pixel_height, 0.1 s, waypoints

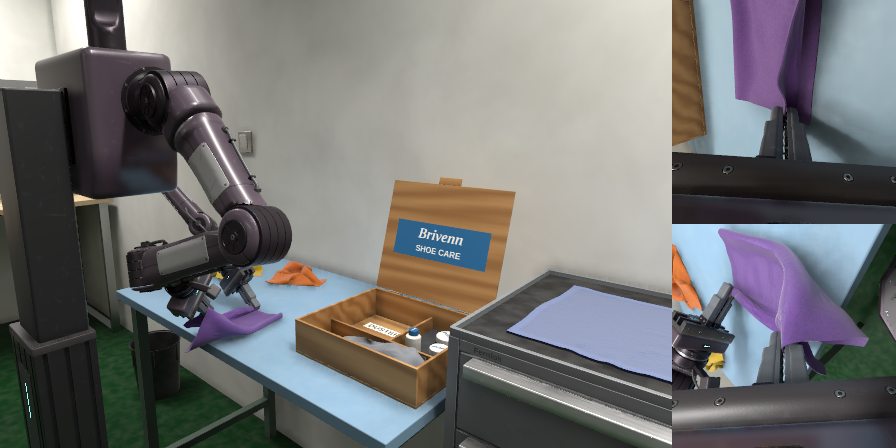R -312 442 1079, 18 72 67, -28 69 -67, 2. L -231 503 1260, 57 69 -44, -55 72 42, 2. Base. Camera 523, 0 21 98, 100 0 0

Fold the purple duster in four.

R206316061504499497498 L254305017501500501498 B501500500
